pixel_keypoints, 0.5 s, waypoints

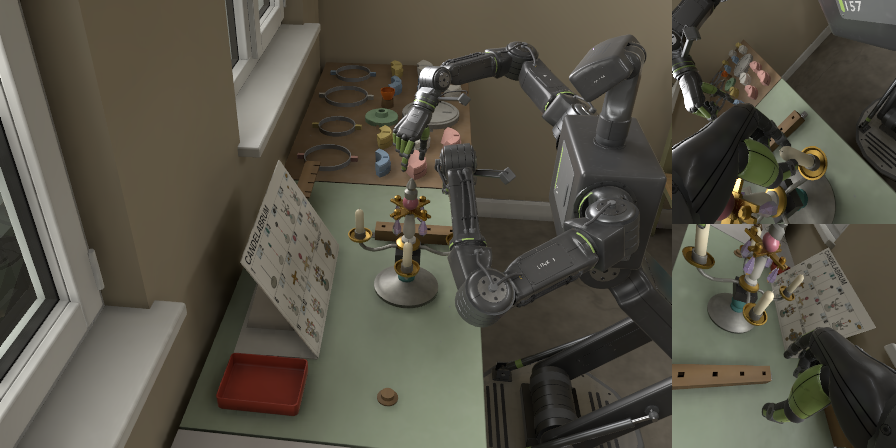R 205 -167 1804, -1 85 52, -62 40 -67, 47, tips 15 5 125, 15 89 126, 7 43 74, -10 40 66, -22 39 60. L 288 -27 1561, -2 80 60, -31 56 -77, 7, tips 16 -31 124, 17 -60 126, 7 -45 63, -10 -43 56, -22 -42 51. Base. Camera 1106, -2 -82 -57

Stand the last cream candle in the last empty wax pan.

R579342500583398501568413498t500500500i500500500m500500500r500500499l500500500 L630422505622491507623484503t503483495i502517494m500500500r500500500l500500500 B500500500
